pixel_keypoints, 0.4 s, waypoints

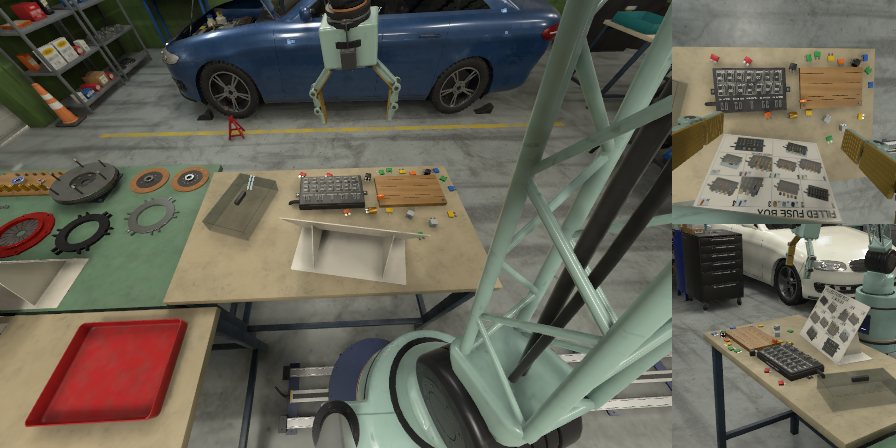R 60 -308 666, 14 48 86, 98 4 -18, 176. Camera 773, 0 -58 -82

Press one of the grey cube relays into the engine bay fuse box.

R514339634487388613548386616
